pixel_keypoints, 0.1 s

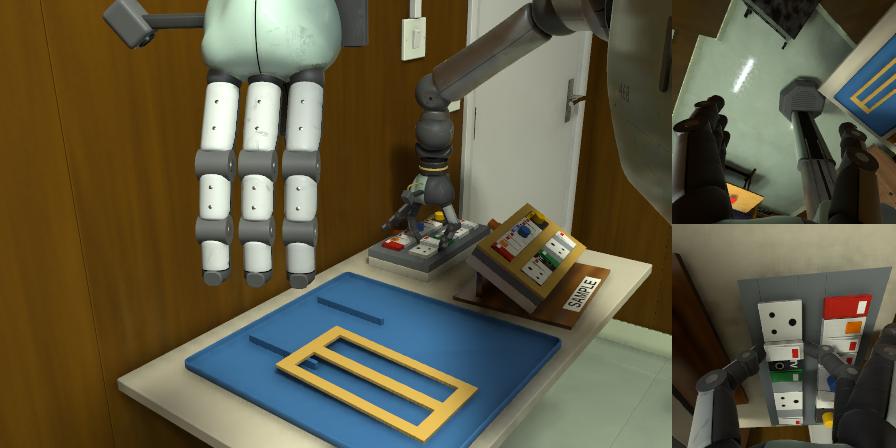R 201 33 1424, 2 94 35, -78 -20 59, 38, tips 0 -29 144, 23 103 129, 0 27 146, -23 103 128. L -33 -9 426, 2 94 35, 12 -35 93, 126, tips 0 76 145, 23 -74 147, 0 -74 147, -23 -74 147. Base. Camera 598, -2 -94 -35

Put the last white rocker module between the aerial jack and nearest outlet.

R595444502602528504585521498t500519495i500500500m500471490r500500500 L436181503467427502420544503 B500500500
